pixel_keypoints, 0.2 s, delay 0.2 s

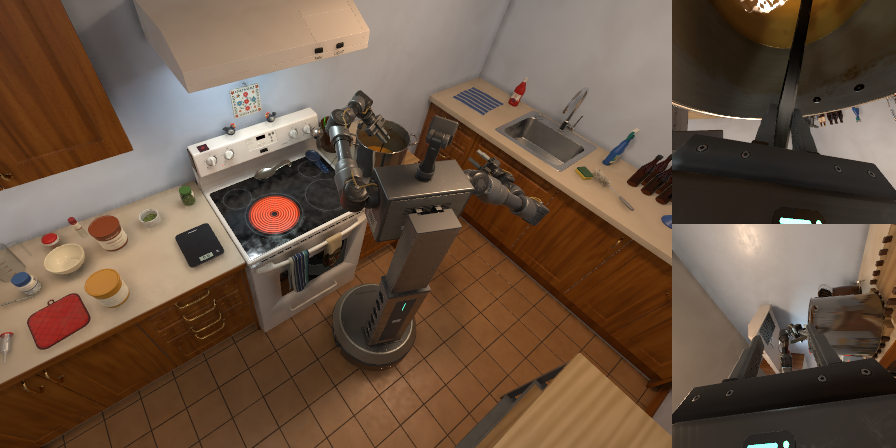R 752 -368 1824, -75 -65 5, -29 40 87, 60. L 265 -450 1791, 66 64 40, 58 -76 29, 21. Base. Camera 2302, 7 -63 -78

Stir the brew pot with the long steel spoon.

R654419500642391500632403500 L532343502546367507544370511 B500500500
